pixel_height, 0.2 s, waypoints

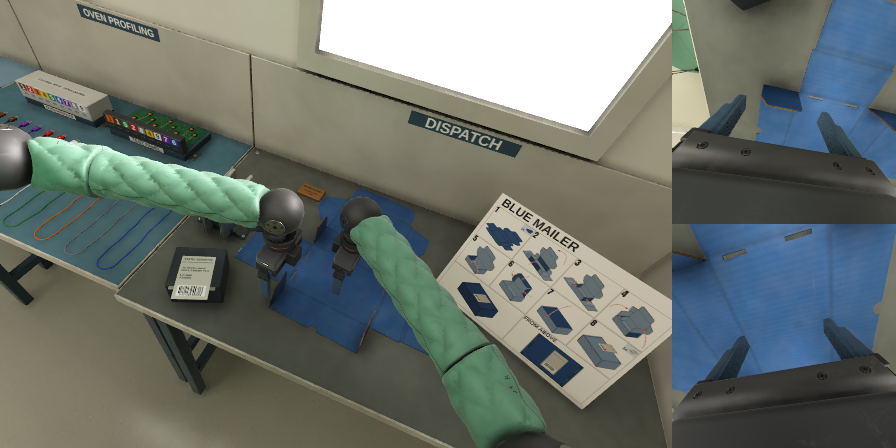R 125 753 509, 0 100 0, -44 0 -90, 104. L -37 712 466, 0 100 0, 44 0 90, 100. Base. Camera 808, 10 74 66, 99 -13 0

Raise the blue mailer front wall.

R344278027 L278280064 B500500500
